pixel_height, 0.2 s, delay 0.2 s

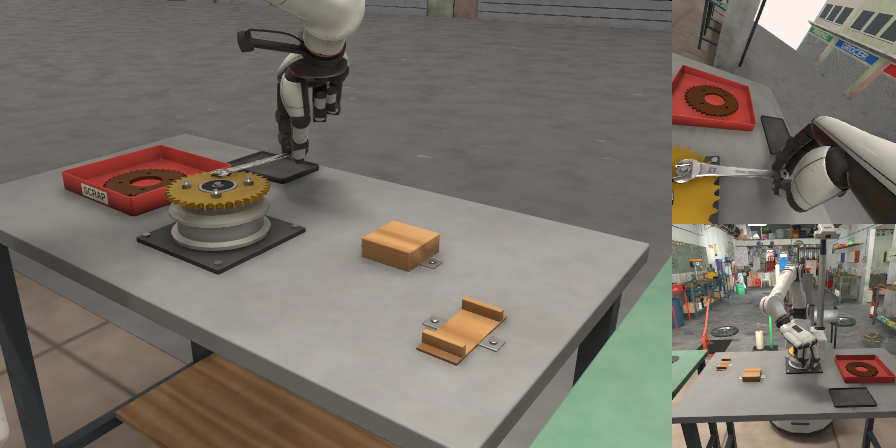R -68 312 1053, -5 100 8, -21 -9 97, 8, tips 22 54 175, 35 80 178, 9 86 178, -14 61 79, -31 60 72. Base. Camera 409, -1 39 92, 100 1 0

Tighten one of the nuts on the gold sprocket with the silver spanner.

R299149097500503499492t505521492i495480492m499484494r500500500l501499501 B500500500
